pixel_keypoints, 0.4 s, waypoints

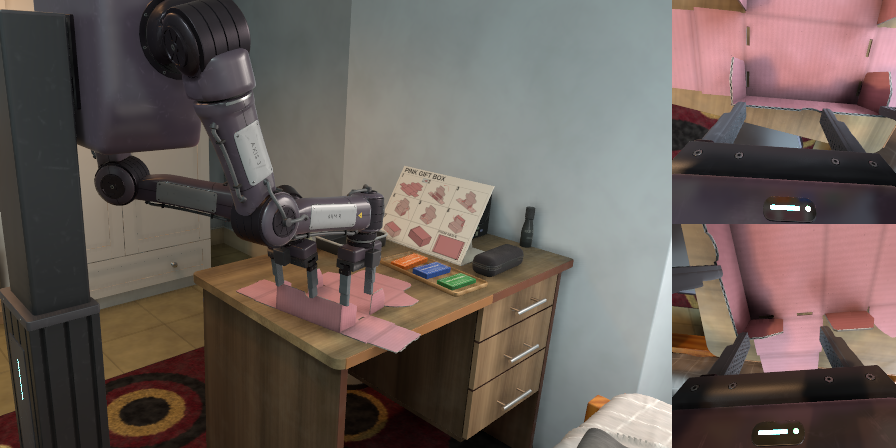R 48 160 1323, -6 96 26, 60 -18 78, 85. L -93 143 1344, 6 90 43, 80 21 -56, 91. Base. Camera 610, 4 -96 -29

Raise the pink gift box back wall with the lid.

R525518500510602505534584500 L454530504476608505443590502 B500500500
